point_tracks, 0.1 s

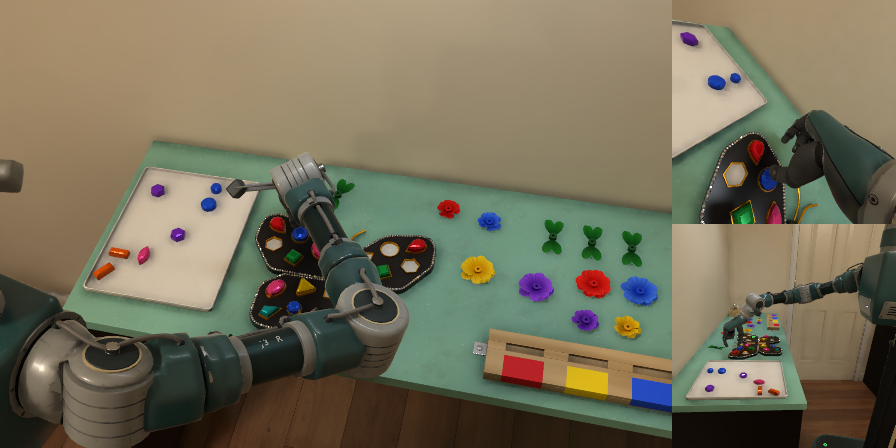R -78 -26 1525, 4 63 78, -10 -77 63, 24, tips 16 20 125, 15 74 125, 6 43 74, -10 40 66, -21 39 59. Base. Camera 1967, -4 -65 -76
0: (287.2, 164.4, 1.432)
1: (293.5, 217.9, 1.511)
2: (291.7, 199.8, 1.539)
3: (0.016, 0.020, 0.125)
4: (0.015, 0.074, 0.125)
5: (0.006, 0.043, 0.074)
6: (-0.010, 0.040, 0.066)
7: (-0.021, 0.039, 0.059)
base: (0.000, 0.000, 0.000)

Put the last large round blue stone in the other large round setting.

0: (266.8, 158.8, 1.435)
1: (274.7, 212.0, 1.515)
2: (272.1, 194.0, 1.543)
3: (0.015, 0.020, 0.124)
4: (0.015, 0.075, 0.125)
5: (0.006, 0.043, 0.073)
6: (-0.010, 0.040, 0.065)
7: (-0.021, 0.040, 0.059)
